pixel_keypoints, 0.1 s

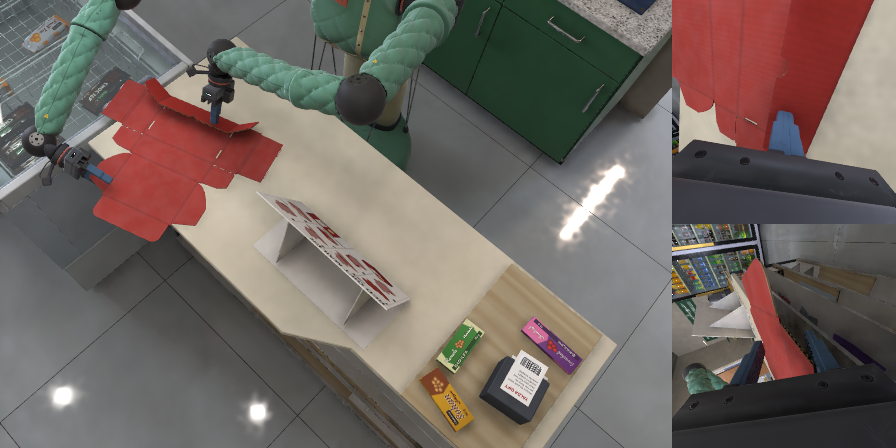R -661 -119 1669, 80 54 26, -43 22 88, 57. L -366 -315 1742, -24 75 61, 34 -52 78, 0. Base. Camera 1499, 5 -43 -90

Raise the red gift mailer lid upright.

R233402500272434511270439490 L383291502380343503377347503
